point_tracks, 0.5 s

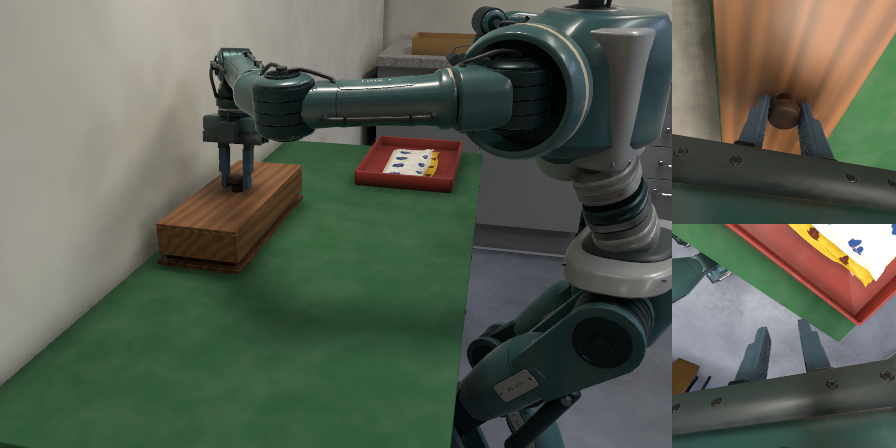R 337 -257 1480, -1 92 39, -55 -33 77, 31. L -185 -80 1175, -3 96 27, 97 10 -23, 31. Base. Camera 490, 0 -92 -40
0: (484.0, 61.2, 1.433)
1: (487.0, 115.7, 1.460)
2: (471.1, 111.4, 1.500)
10: (234.8, 115.2, 1.142)
11: (248.5, 181.3, 1.169)
12: (222.9, 179.1, 1.181)
base: (0.000, 0.000, 0.000)

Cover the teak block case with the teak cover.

0: (484.1, 61.2, 1.433)
1: (487.1, 115.6, 1.460)
2: (471.2, 111.3, 1.500)
10: (235.4, 118.0, 1.144)
11: (241.0, 183.2, 1.175)
12: (231.0, 182.3, 1.179)
